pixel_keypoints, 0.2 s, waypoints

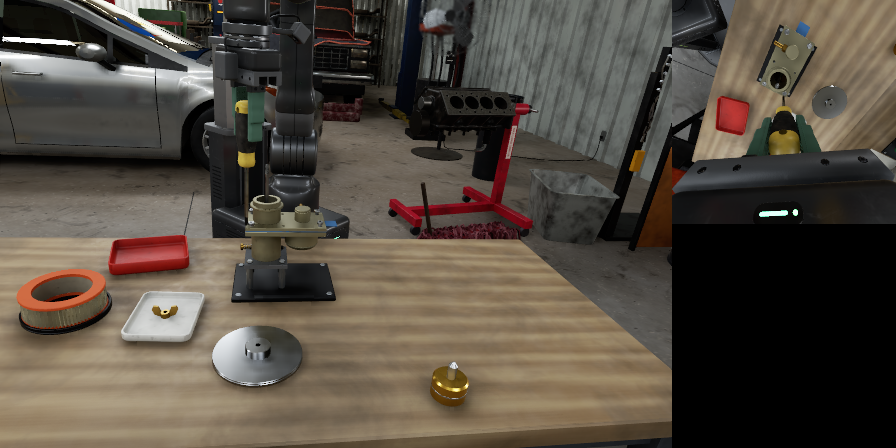R -136 -144 710, -7 92 39, 64 34 -69, 32. Base. Camera 439, 7 -92 -39

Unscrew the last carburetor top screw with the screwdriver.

R411236503411356504412364501 B500500500
